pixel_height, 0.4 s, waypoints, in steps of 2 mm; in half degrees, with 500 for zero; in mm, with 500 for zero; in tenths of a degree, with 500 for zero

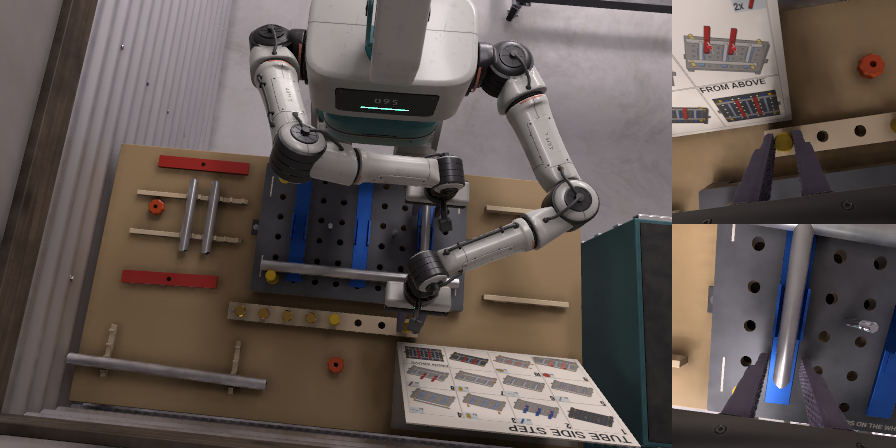R 209 1231 338, 0 100 0, -100 0 10, 42. L 155 1225 66, -3 94 -34, -100 0 10, 24. Base. Camera 2110, -1 97 24, 100 1 0

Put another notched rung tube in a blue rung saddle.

R418203460 L407325443500500500476 B500500500
